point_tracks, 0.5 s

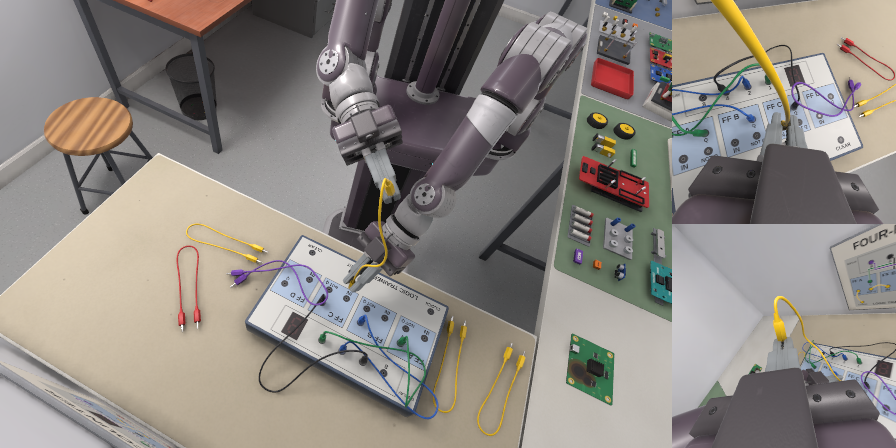R 80 -47 559, 32 92 -24, -93 36 12, 2. L 36 114 743, -60 71 36, -61 -70 38, 11. Base. Camera 806, 12 -55 -83
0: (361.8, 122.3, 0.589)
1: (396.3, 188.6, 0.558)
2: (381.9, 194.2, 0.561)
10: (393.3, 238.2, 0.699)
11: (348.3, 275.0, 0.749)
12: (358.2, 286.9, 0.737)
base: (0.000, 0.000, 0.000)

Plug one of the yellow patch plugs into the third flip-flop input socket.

0: (349.4, 161.8, 0.642)
1: (379.4, 224.7, 0.611)
2: (367.8, 229.1, 0.614)
10: (390.5, 246.1, 0.726)
11: (348.7, 282.8, 0.774)
12: (354.8, 290.4, 0.766)
